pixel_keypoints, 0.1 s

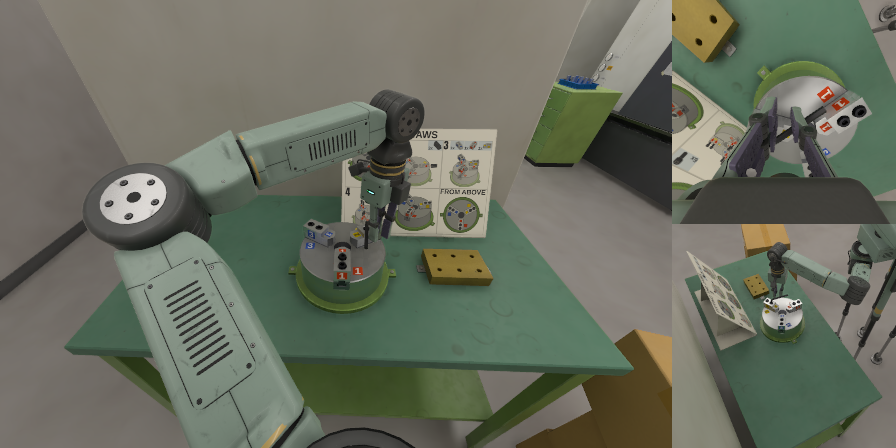R 93 16 565, -1 77 64, -70 45 -55, 17. Base. Camera 528, 0 -78 -63

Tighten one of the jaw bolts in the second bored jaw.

R523436509524500508515513503 B500500500
